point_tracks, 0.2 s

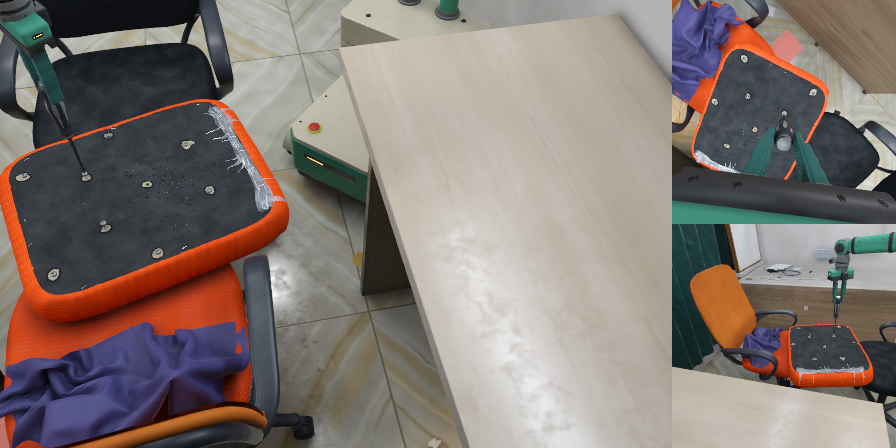R -519 -242 1199, -1 61 79, -70 -57 43, 35. Camera 1684, 1 -61 -79
0: (23.6, 33.4, 1.105)
1: (55.7, 96.4, 1.188)
2: (40.1, 81.9, 1.211)

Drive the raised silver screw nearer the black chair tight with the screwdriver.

0: (23.5, 33.6, 1.104)
1: (59.0, 91.5, 1.195)
2: (36.5, 86.8, 1.203)
